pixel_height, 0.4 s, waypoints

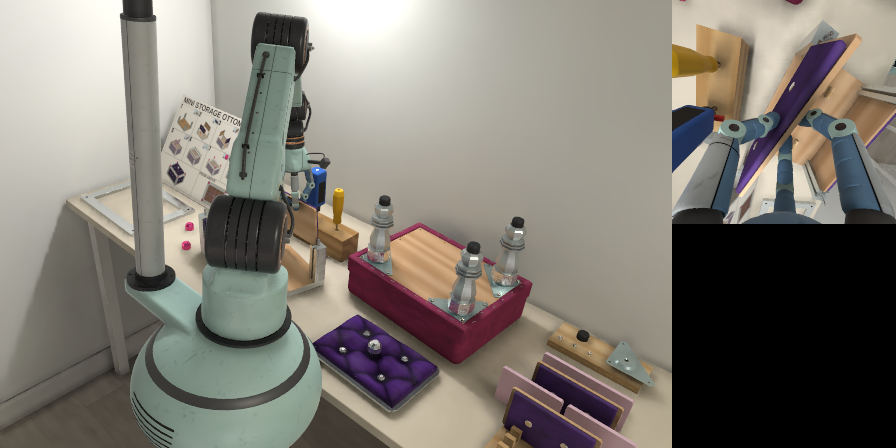R -58 718 1309, 10 98 -16, -84 -1 -55, 21, tips 0 -14 147, 17 12 147, -17 12 146. Base. Camera 903, 3 51 86, 100 -6 0

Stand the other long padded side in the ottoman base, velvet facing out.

R298189226517499511485t500516491i496490497m503489496 B500500500
